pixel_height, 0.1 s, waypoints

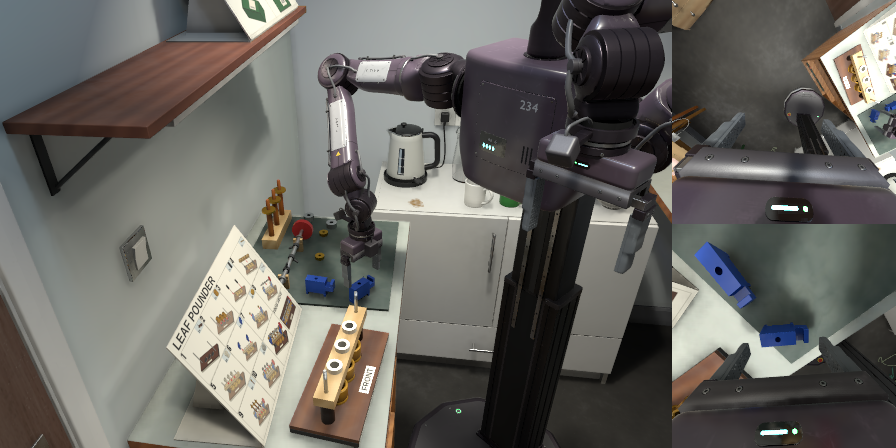R 37 841 1125, 0 100 -1, 72 0 70, 99. L 273 355 529, 0 100 0, -62 0 78, 110. Base. Camera 930, -2 52 85, 100 4 0

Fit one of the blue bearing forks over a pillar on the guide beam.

R361276075 L574238575500500500500 B500500500
